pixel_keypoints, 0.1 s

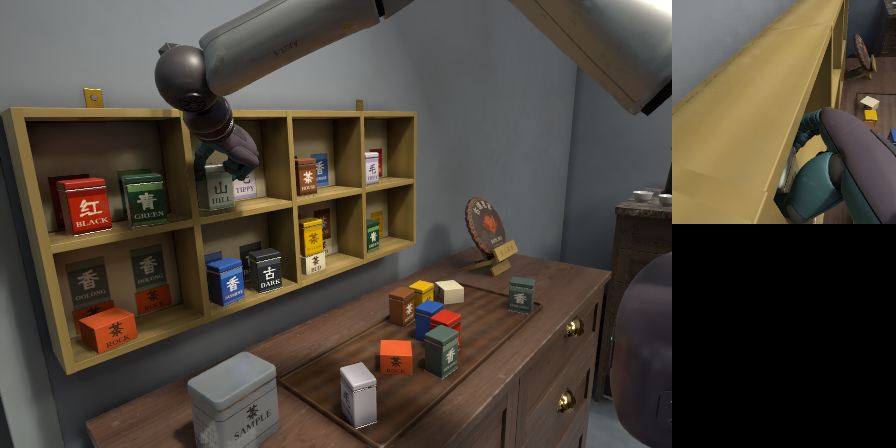R -211 -90 704, -50 57 65, 70 -18 69, 47, tips 15 15 124, 24 77 125, 6 77 125, -10 43 55, -22 42 51. Base. Camera 1241, -4 -97 -22

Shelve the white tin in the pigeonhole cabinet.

R404353502362429499398423504t500498500i500502500m500502500r500500500l500500500 B500500500
